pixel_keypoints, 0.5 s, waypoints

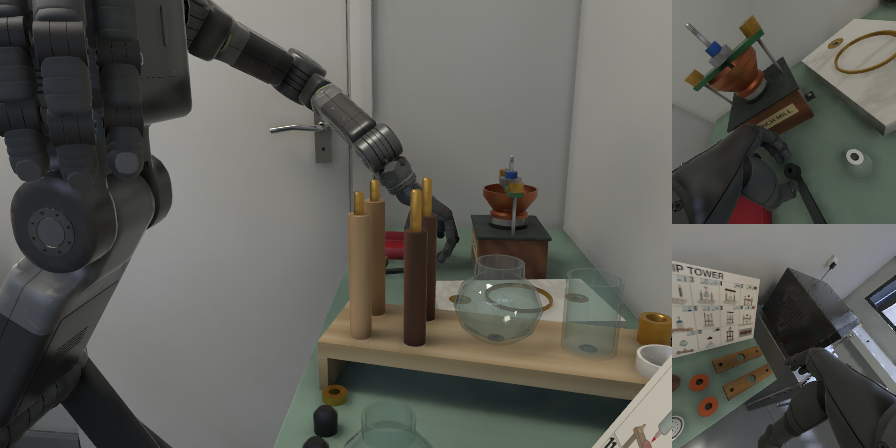R -110 -43 277, 2 96 27, 36 24 -90, 96, tips 15 -12 123, 21 106 124, 4 106 125, -13 107 122, -28 104 102. L 174 57 1080, -3 97 24, -100 -3 -2, 30, tips 15 -24 124, 23 -69 125, 6 -70 125, -10 -41 65, -22 -39 59. Base. Camera 377, -3 -96 -26

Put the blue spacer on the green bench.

R235071501 L607322456588423459619423459t500500500i500500500m500500500r500500501l500500500 B500500500
